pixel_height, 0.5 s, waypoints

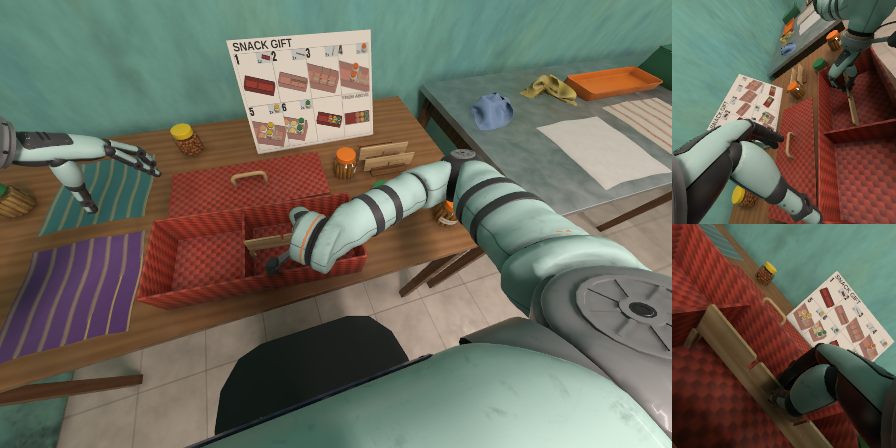R -61 459 246, -4 100 9, -32 -9 94, 0, tips 14 33 104, 17 43 105, 3 42 105. L -326 291 231, 0 100 0, -62 0 -79, 81, tips 13 10 103, 18 -89 104, 3 -90 105. Base. Head -17 52. Camera 543, 4 86 51, 100 -4 0

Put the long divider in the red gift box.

R300234079500500500501t504533480i498477487m501485490 L123187252500500500500t500500500i500500500m500500500 B500500500
